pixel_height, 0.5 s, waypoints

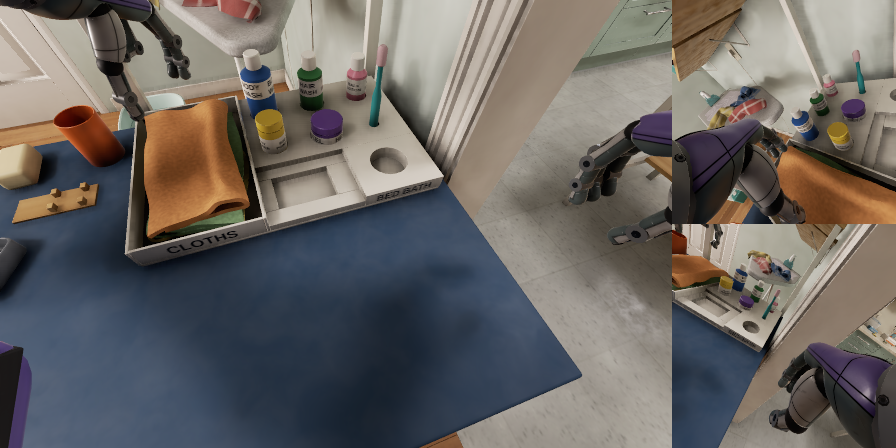R 264 234 173, 0 100 0, -22 0 98, 34, tips 15 22 124, 21 71 126, 4 71 125, -12 72 122. L -224 211 349, 0 100 0, -25 0 -97, 76, tips 15 -1 125, 24 -92 125, 6 -92 125, -10 -40 66. Base. Head 8 56. Camera 356, 0 83 56, 100 0 0

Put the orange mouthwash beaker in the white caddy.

Rt500499500i500500500m500500500r500500500 L057094117500453500501t500500500i500500500m500499500r500500499 B500500500 E500499
